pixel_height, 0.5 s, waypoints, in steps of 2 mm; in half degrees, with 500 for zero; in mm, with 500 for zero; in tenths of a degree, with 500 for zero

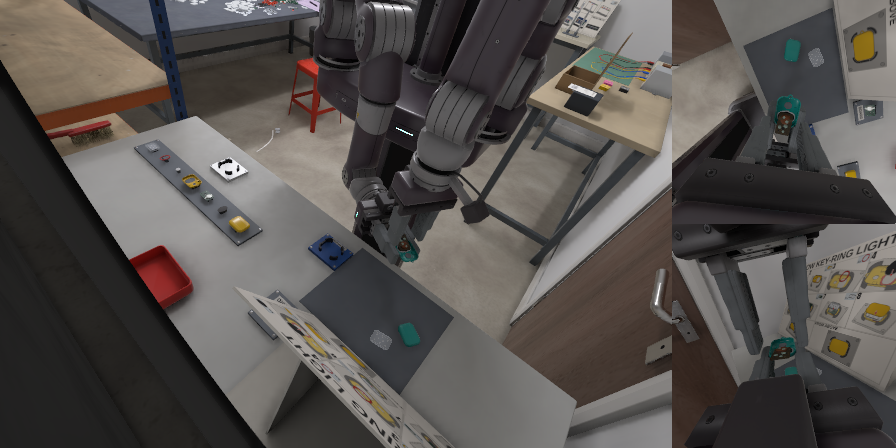R 183 436 364, 31 0 -95, -95 0 -31, 32. L 180 398 377, 1 100 -1, -95 1 -31, 38. Base. Camera 1414, 10 72 69, 99 -14 0

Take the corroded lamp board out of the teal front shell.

R402251489500500500468 L403232505502506501490 B501500500
